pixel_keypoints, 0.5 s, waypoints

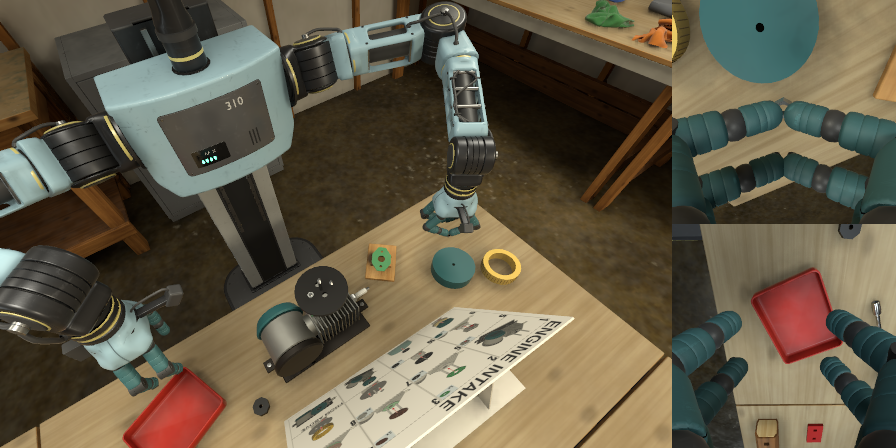R -272 199 511, 8 60 79, 54 64 -54, 54, tips 18 -35 131, 19 35 131, -19 34 131, -19 -35 131. L 249 14 764, 6 61 79, -100 5 4, 0, tips 19 8 109, 19 -9 110, -19 -6 108, -19 6 108. Base. Camera 723, -7 -60 -79

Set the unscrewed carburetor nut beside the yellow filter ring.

R274650501316661503329727498t500500500i500500500m500500500r500500500 L648454616632503602637502602t500496497i500507495m500504497r500496497 B500500500
